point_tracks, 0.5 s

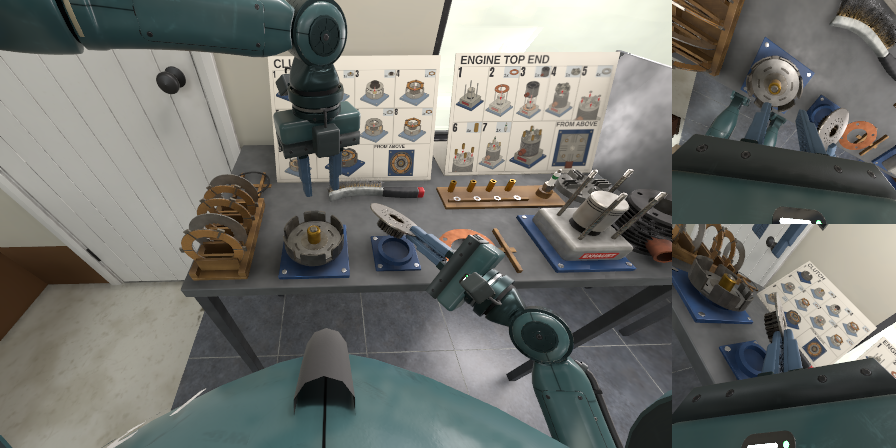R 139 19 455, -58 -57 58, 44 -82 -37, 3. L -25 -65 435, 0 70 71, 93 -26 25, 36. Base. Camera 434, 0 -70 -72
0: (476.8, 282.8, 0.385)
1: (411.5, 239.3, 0.459)
2: (418.7, 228.8, 0.450)
10: (315.9, 111.0, 0.350)
11: (335.6, 180.0, 0.442)
12: (303.8, 187.5, 0.428)
base: (0.000, 0.000, 0.000)

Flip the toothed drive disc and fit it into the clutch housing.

0: (473.4, 259.4, 0.383)
1: (403.4, 219.7, 0.442)
2: (410.7, 214.0, 0.451)
10: (374.1, 63.4, 0.331)
11: (392.5, 143.6, 0.429)
12: (338.6, 154.8, 0.405)
